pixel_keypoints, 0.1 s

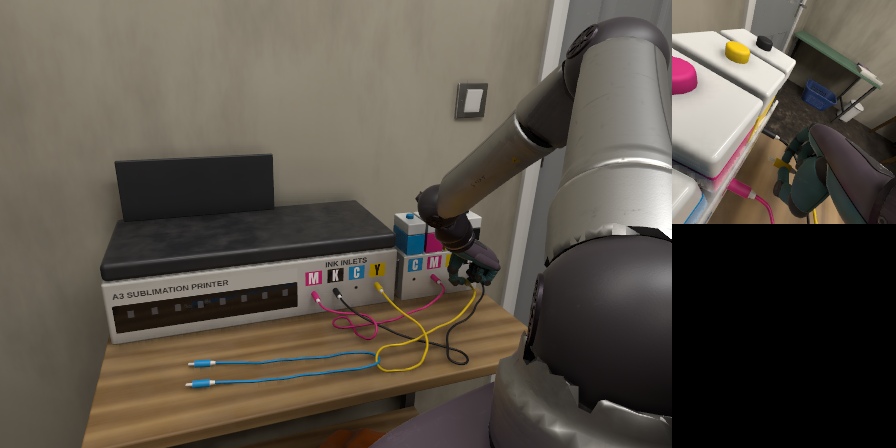R 271 129 943, -7 86 50, 95 -9 29, 0, tips 17 36 106, 19 55 108, 7 45 62, -10 42 56, -22 42 51. Base. Camera 1296, 2 -94 -35

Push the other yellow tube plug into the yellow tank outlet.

R638523511622595511629593511t502518490i504484489m500500500r500500500l501499501 B500500500
